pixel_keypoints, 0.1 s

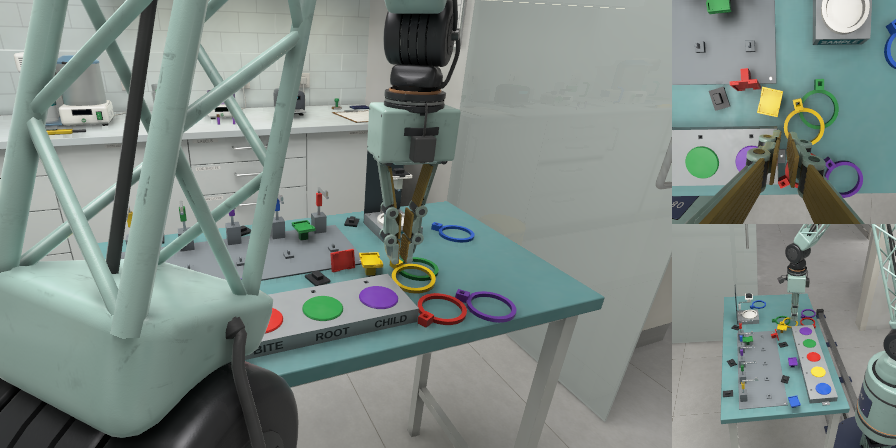R 111 42 726, -2 91 41, 98 -6 19, 12. Base. Camera 411, 2 -91 -41

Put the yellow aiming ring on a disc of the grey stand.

R569434512551533509575528518 B500500500
